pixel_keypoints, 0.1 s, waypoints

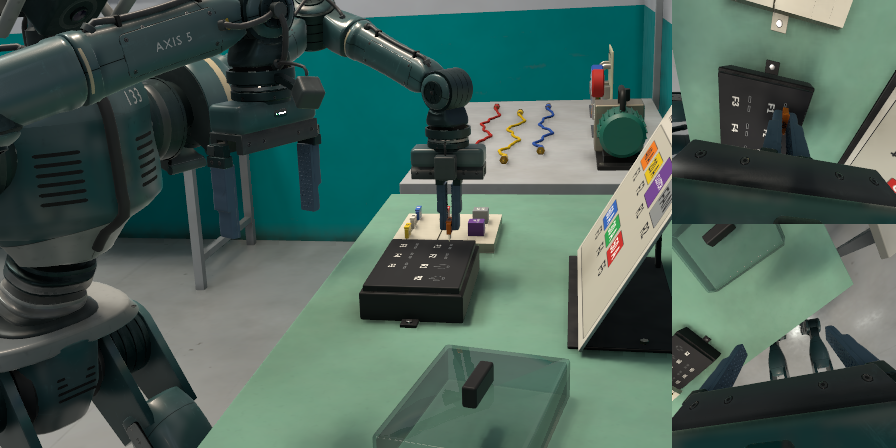R -68 -13 961, 6 96 27, -65 24 -72, 110. L 180 -4 1438, 6 96 27, 97 2 -26, 8. Base. Camera 486, -6 -96 -27

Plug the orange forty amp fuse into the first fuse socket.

L611393500619504501606504499 B500499500
